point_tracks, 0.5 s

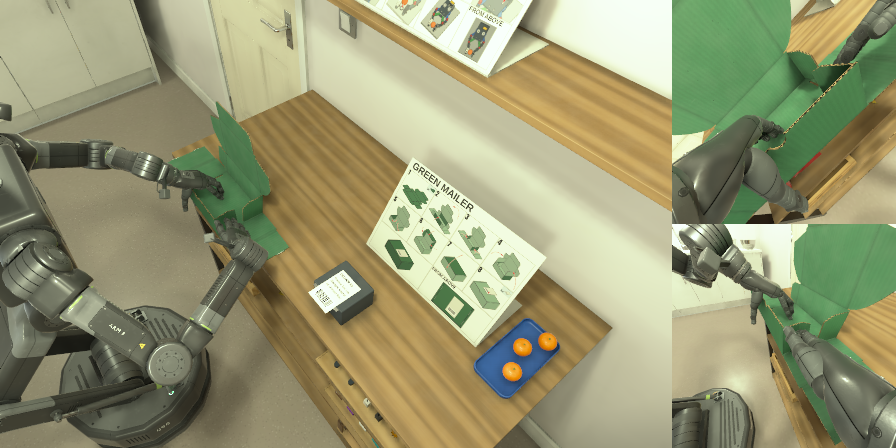R -336 78 1335, -59 47 66, 6 -79 61, 30, tips 55 104 74, 26 142 97, 4 155 100, -18 145 98, -40 123 85. L -422 -70 1476, 5 61 79, -91 36 -22, 96, tips 15 12 123, 21 -104 125, 4 -106 126, -12 -106 121, -28 -103 103. Base. Camera 1932, 0 -63 -78
0: (237.3, 231.3, 1.255)
1: (216.7, 257.4, 1.319)
2: (220.3, 243.1, 1.350)
3: (0.055, 0.104, 0.074)
4: (0.026, 0.142, 0.097)
5: (0.004, 0.155, 0.100)
6: (-0.018, 0.145, 0.098)
7: (-0.040, 0.123, 0.085)
10: (191.5, 175.0, 1.381)
11: (184.7, 207.4, 1.463)
12: (220.1, 194.7, 1.489)
13: (0.015, 0.012, 0.123)
14: (0.021, -0.104, 0.125)
15: (0.004, -0.106, 0.126)
16: (-0.012, -0.106, 0.121)
17: (-0.028, -0.103, 0.103)
base: (0.000, 0.000, 0.000)

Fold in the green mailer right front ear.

0: (237.0, 220.7, 1.280)
1: (212.6, 248.6, 1.328)
2: (214.7, 235.5, 1.360)
4: (0.027, 0.143, 0.097)
5: (0.005, 0.153, 0.101)
6: (-0.018, 0.145, 0.097)
10: (193.5, 177.1, 1.391)
11: (184.4, 209.3, 1.469)
12: (220.0, 197.9, 1.500)
13: (0.015, 0.013, 0.123)
14: (0.021, -0.106, 0.125)
15: (0.005, -0.100, 0.128)
